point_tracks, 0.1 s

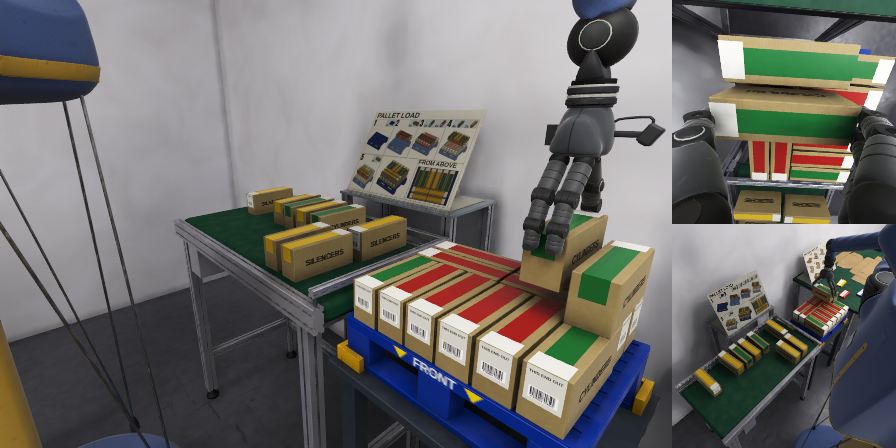R 359 5 565, 2 95 30, -76 21 -61, 152, tips 0 -96 174, 15 97 173, -15 97 173. Base. Camera 372, -2 -96 -30
0: (581.3, 147.0, 0.530)
1: (587.1, 215.2, 0.618)
2: (544.5, 239.3, 0.513)
3: (0.000, -0.096, 0.174)
4: (0.015, 0.097, 0.173)
5: (-0.015, 0.097, 0.173)
base: (0.000, 0.000, 0.000)

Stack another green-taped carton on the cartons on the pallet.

0: (581.0, 165.0, 0.534)
1: (587.0, 229.8, 0.622)
2: (544.7, 257.3, 0.518)
3: (0.000, -0.066, 0.183)
4: (0.015, 0.071, 0.182)
5: (-0.015, 0.070, 0.182)
